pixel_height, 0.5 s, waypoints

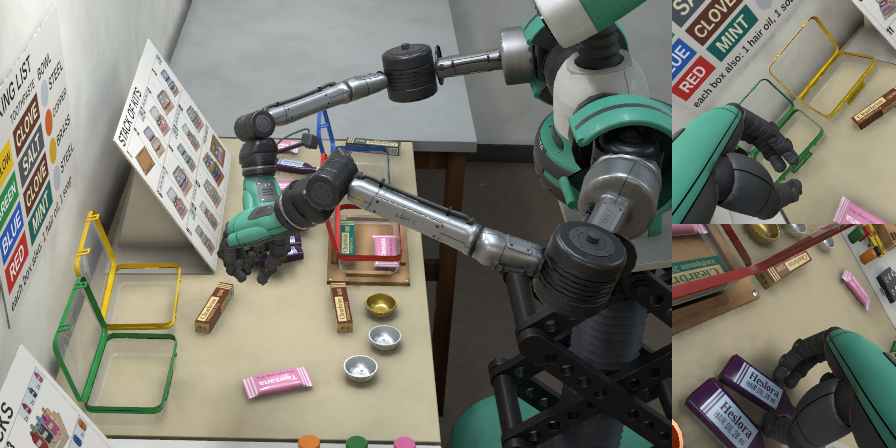R -103 1051 1562, -13 99 3, 37 8 -93, 33, tips 15 23 124, 23 71 125, 6 71 125, -10 40 66, -21 39 59. L -105 870 1239, -9 100 4, 94 9 -32, 13, tips 15 -33 124, 24 -60 125, 6 -61 125, -10 -40 66, -21 -39 60. Base. Camera 1075, 1 54 84, 100 -1 0

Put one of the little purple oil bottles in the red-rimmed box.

R269253019500501500493t501506500i500496500m500494500r500500500l500500500 L252272205500500500501t501500499i500500500m500501500r500500500l501500500 B500500500
